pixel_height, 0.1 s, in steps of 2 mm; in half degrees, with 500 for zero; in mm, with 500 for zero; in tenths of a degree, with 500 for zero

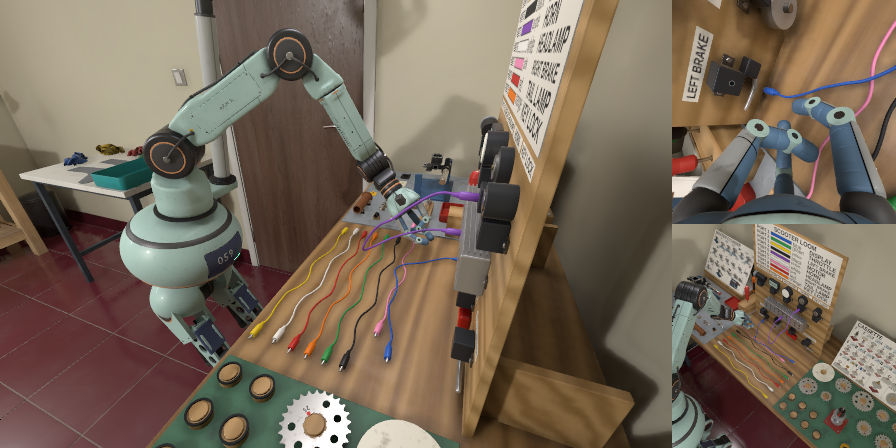R 235 427 696, 56 62 -54, -55 77 31, 28, tips 0 28 103, 17 10 147, -16 9 147. Base. Camera 1305, -2 48 88, 100 4 0

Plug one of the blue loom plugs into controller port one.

R444239436500499499501t500500500i500500500m500500499
